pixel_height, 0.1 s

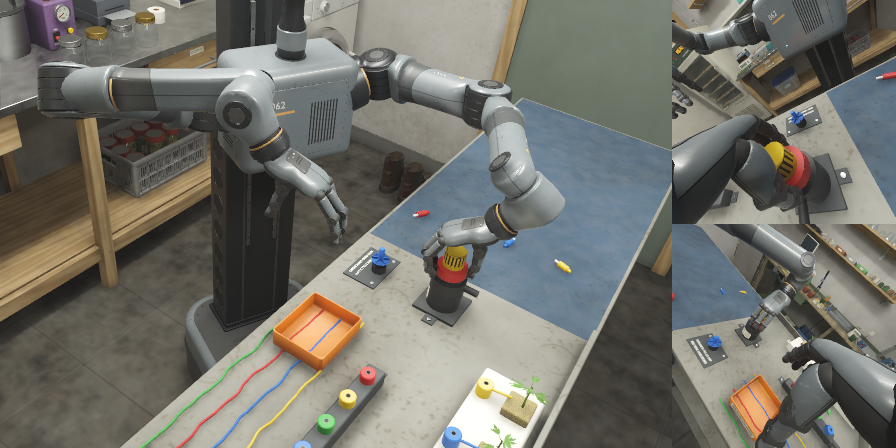R 13 654 867, 0 100 0, 97 0 -25, 96, tips 17 -13 122, 29 106 123, 6 107 125, -18 107 121. L 299 783 928, 0 100 0, 96 0 -28, 53, tips 16 -10 124, 27 -81 125, 6 -79 125, -15 -78 121. Base. Camera 887, 6 60 79, 100 -10 0

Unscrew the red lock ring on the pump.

R304218234 L451265104499454499486t501494499i500500499m500502499r500502500 B500500500
